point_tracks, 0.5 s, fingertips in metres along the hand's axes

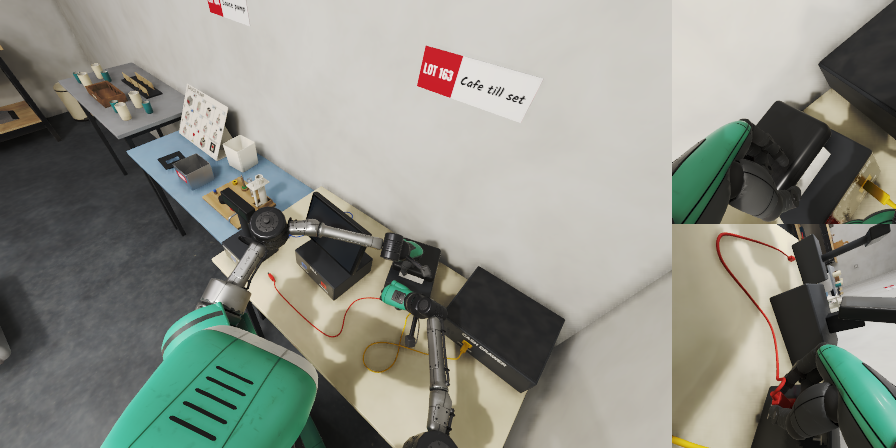R 186 257 1011, 14 27 95, -89 -39 24, 6, tips 15 32 125, 16 61 126, 7 45 63, -10 43 56, -22 42 51. L 238 145 978, 2 67 74, -73 52 -45, 15, tips 15 -26 125, 15 -68 125, 7 -43 74, -10 -40 66, -21 -39 60. Base. Camera 963, 2 -68 -74
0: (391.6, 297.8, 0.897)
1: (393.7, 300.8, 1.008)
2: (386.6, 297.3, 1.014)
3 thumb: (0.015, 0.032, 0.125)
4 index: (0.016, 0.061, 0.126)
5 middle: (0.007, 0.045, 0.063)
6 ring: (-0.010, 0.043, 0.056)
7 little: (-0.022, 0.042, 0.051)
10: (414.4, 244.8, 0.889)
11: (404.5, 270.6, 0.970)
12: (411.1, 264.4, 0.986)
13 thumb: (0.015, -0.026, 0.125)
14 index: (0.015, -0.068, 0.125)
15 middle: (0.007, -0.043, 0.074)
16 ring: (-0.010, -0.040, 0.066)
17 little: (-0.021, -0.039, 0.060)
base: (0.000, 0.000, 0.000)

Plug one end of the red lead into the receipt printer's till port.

0: (392.3, 297.5, 0.900)
1: (395.5, 301.2, 1.010)
2: (385.9, 296.5, 1.018)
3 thumb: (0.014, 0.027, 0.125)
4 index: (0.015, 0.067, 0.126)
5 middle: (0.006, 0.044, 0.067)
6 ring: (-0.010, 0.042, 0.060)
7 little: (-0.021, 0.041, 0.054)
10: (413.9, 249.2, 0.905)
11: (404.1, 273.6, 0.987)
12: (407.9, 270.1, 0.996)
14 index: (0.017, -0.057, 0.123)
17 little: (-0.022, -0.039, 0.060)
